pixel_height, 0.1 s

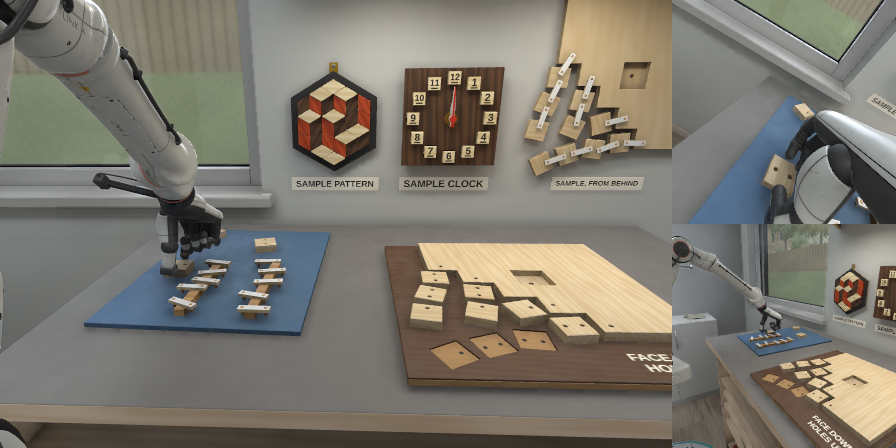R -339 366 811, -15 99 1, 2 0 100, 29, tips 24 31 155, 23 102 157, 9 62 105, -14 57 93, -30 56 85. Base. Camera 389, 0 32 95, 100 1 0

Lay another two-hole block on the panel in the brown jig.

R179265023500500500493t500505500i501495500m500500499l500500500 B500500500
